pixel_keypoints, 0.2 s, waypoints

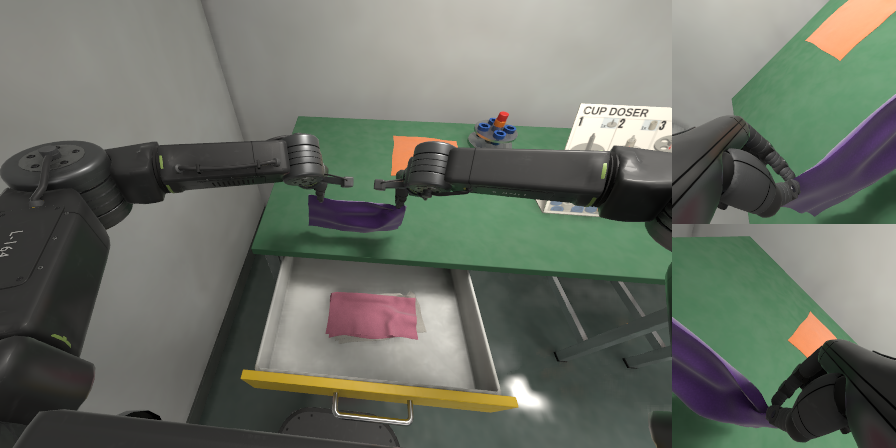R 147 -50 611, 0 64 77, 8 -77 64, 0, tips 14 33 103, 15 46 104, 6 38 52, -8 36 47, -18 35 43. L -35 -63 622, 0 64 77, -9 76 -64, 0, tips 13 -35 103, 14 -46 104, 5 -38 52, -8 -36 47, -18 -35 43. Base. Head 5 50. Camera 1440, 0 -64 -77

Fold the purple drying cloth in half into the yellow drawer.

R574404498563472498562463498t501511496i501489496m500500500r500499500l501499501 L482396497t501493496i502510496m500500500r500501501l500501501 B396463498 E503500
